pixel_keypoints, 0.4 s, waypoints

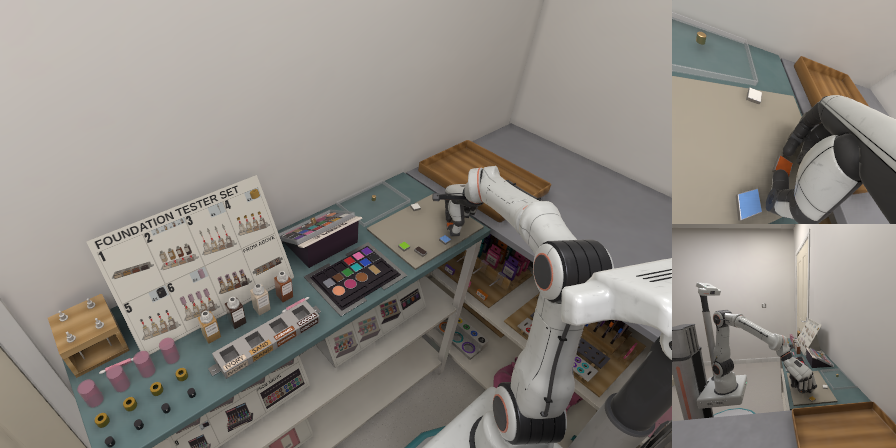R 356 7 1389, 0 76 66, 3 -65 75, 11, tips 25 43 155, 25 91 157, 9 61 105, -14 57 94, -30 56 84. Base. Camera 930, 0 -75 -66

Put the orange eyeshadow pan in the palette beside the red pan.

R619456500613505503612498498t500503499i501495500m500500500l500500500 B500500500
